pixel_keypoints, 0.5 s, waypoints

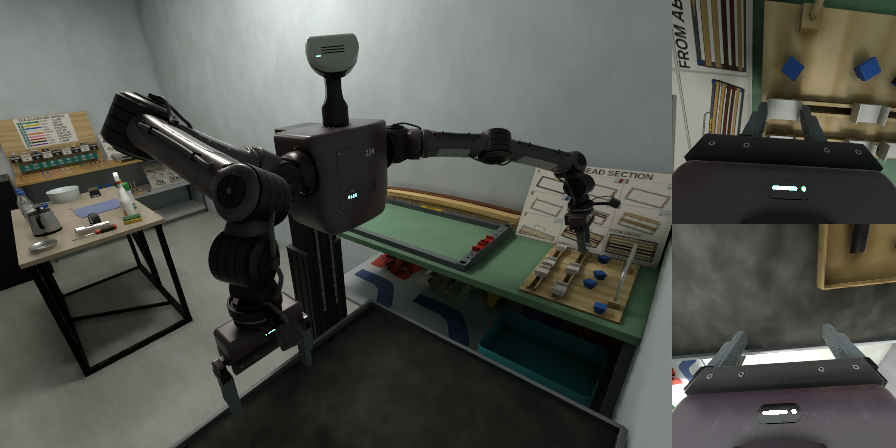R -92 231 488, 9 91 40, -72 34 -60, 110. L 838 72 1120, 25 94 22, -71 34 -61, 46. Base. Camera 1441, -9 -91 -40

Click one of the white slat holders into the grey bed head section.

R421635499470694499396776499 L730460511731514514735506508 B500500500
